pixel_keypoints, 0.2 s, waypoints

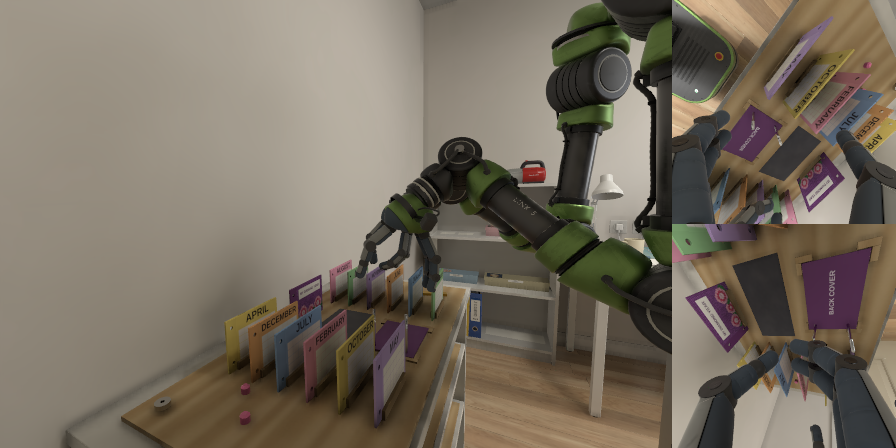R 103 87 724, -42 91 2, 76 37 -53, 12, tips 0 -15 144, 12 15 146, -12 15 146. L 112 97 574, -20 98 10, -97 -18 -13, 117, tips 0 68 146, 12 -66 147, -12 -66 147. Base. Camera 357, -3 -99 -11

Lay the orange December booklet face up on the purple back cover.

R536491507510558478523566471t500498501i500501500m500501500 L569486539522569566596586519t500500500i500500500m500500500 B500500500
